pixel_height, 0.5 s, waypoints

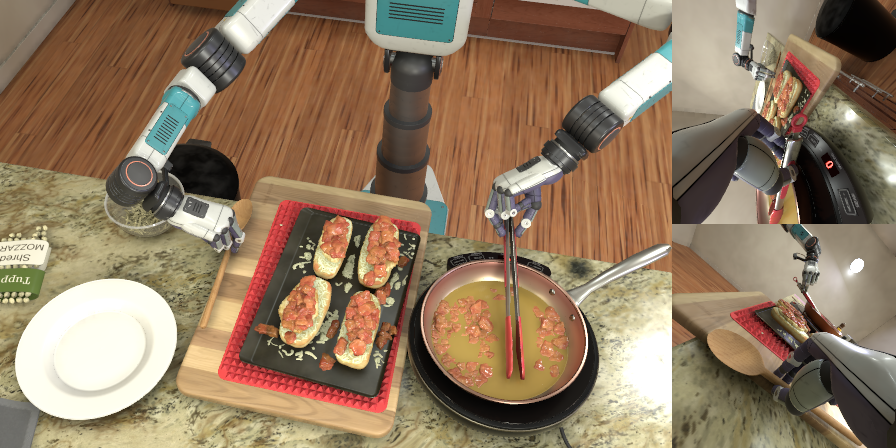R -198 1021 784, 26 96 -5, 95 -26 -17, 6, tips 14 37 122, 24 57 122, 6 58 123, -8 29 64, -17 31 56. L 304 917 739, -5 84 -53, 100 0 -10, 15, tips 14 -32 122, 24 -61 123, 7 -61 123, -8 -29 64, -17 -31 56. Camera 1053, 0 78 63, 100 0 0

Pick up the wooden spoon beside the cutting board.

R229243032500500500494t504526487i497487496m499486493r500500499l501500502 L509227136499500500506t500504500i499496500m500497500r500500499l500500501
